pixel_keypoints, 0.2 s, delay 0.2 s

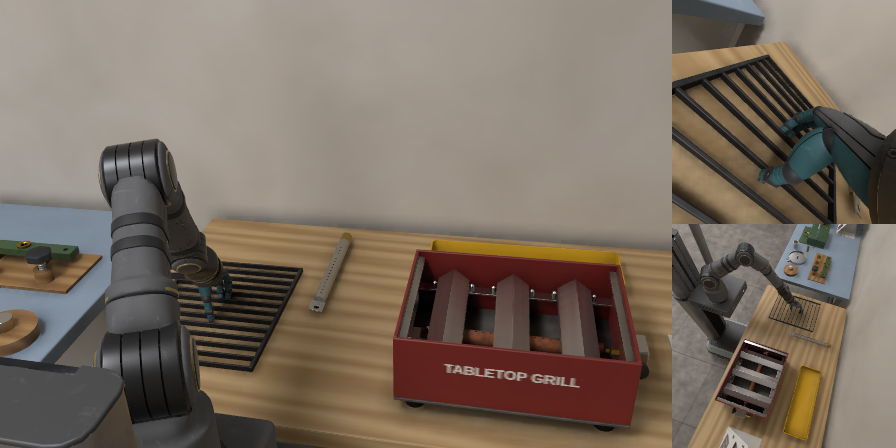R -233 162 1402, 5 88 47, 23 -47 85, 56, tips 13 6 105, 20 74 106, 6 74 105. Base. Camera 1621, -4 -88 -47

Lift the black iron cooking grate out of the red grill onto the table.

R374544500373641495390603503t500491499i500509500m500509500 B500500500
